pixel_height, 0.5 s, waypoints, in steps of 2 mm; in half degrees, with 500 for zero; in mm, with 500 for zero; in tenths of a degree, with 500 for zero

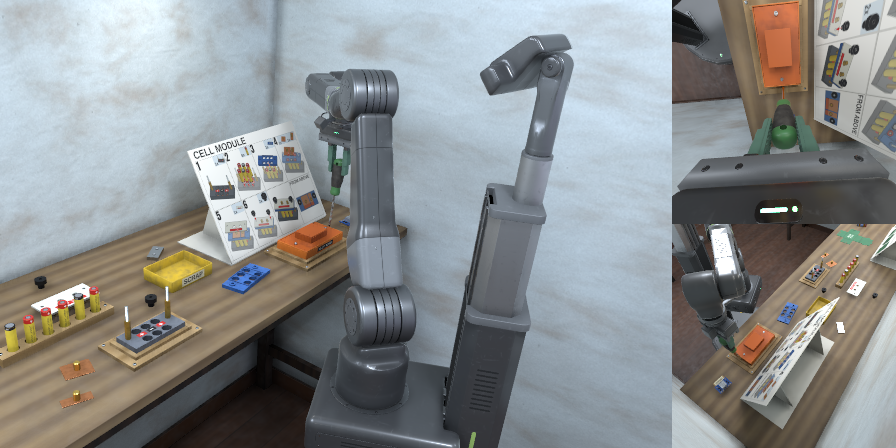R 53 564 1603, 1 100 2, -83 0 56, 32. Base. Camera 1587, 3 41 91, 100 -8 0

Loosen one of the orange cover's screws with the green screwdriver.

R333169513497500501495 B500500500
